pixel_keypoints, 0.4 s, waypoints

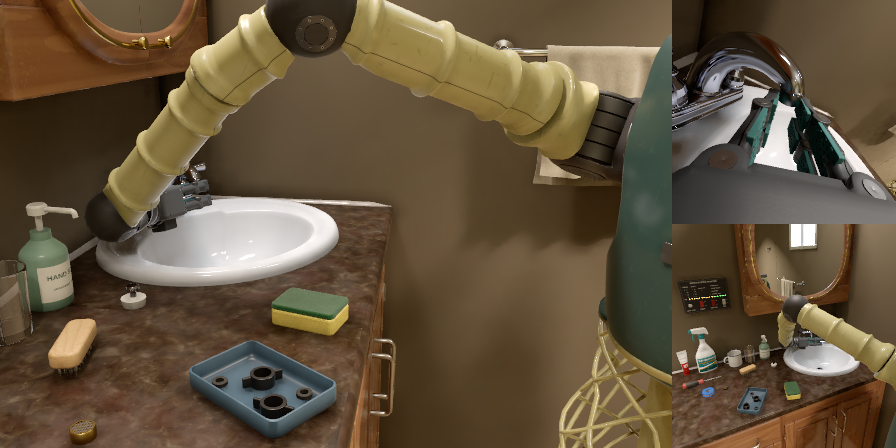R -278 -58 1209, 38 -19 91, 91 -11 -40, 23. Camera 397, 1 -95 -31

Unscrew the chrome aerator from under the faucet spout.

R321470501347458504372452497
